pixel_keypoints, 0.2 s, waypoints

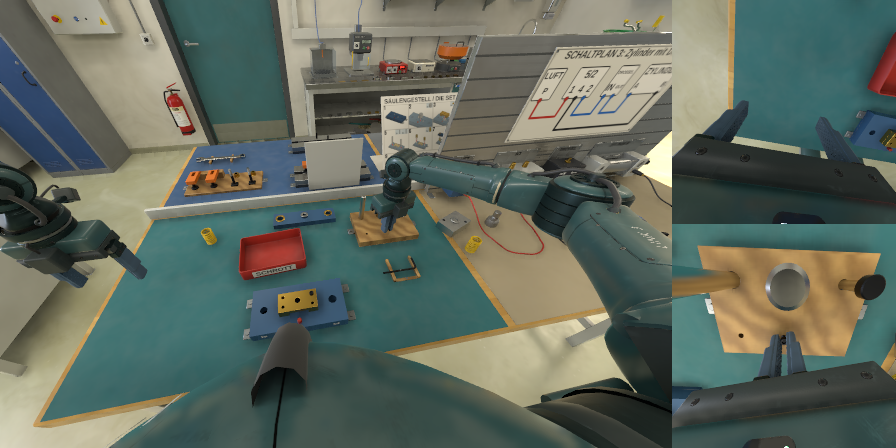R 153 9 670, -1 71 71, 90 -30 31, 9. L -429 98 424, 0 70 71, 98 -12 12, 95. Base. Head -10 45. Camera 520, 0 -71 -71

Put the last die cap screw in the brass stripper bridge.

R553442421543497431548493431 L217511501307569500240582501 B500500500
